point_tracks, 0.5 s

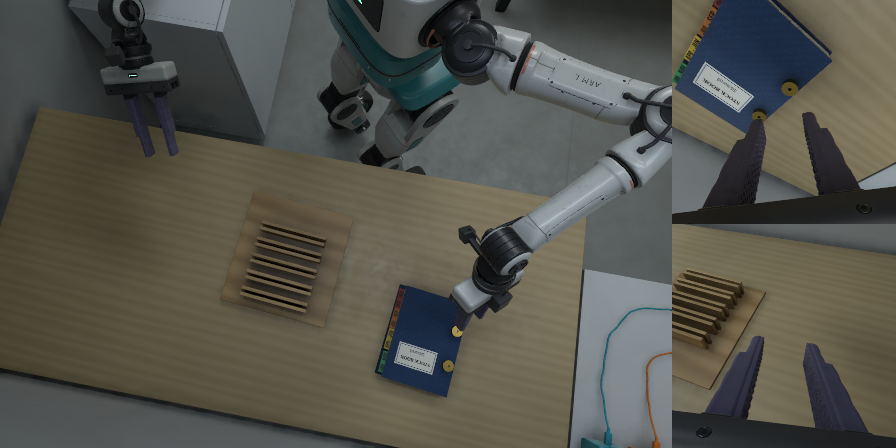R -359 -153 926, 8 87 48, -99 2 13, 41. L 274 192 926, 2 58 81, 85 -44 29, 38. Base. Camera 1106, 0 -19 -98
0: (143.0, 88.9, 0.868)
1: (173.9, 147.7, 0.922)
2: (146.0, 149.1, 0.930)
10: (482.7, 290.0, 0.828)
11: (479.3, 309.8, 0.935)
12: (457.6, 324.1, 0.918)
base: (0.000, 0.000, 0.000)

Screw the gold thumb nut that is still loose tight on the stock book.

10: (483.5, 280.6, 0.817)
11: (481.4, 306.2, 0.918)
12: (460.6, 321.4, 0.898)
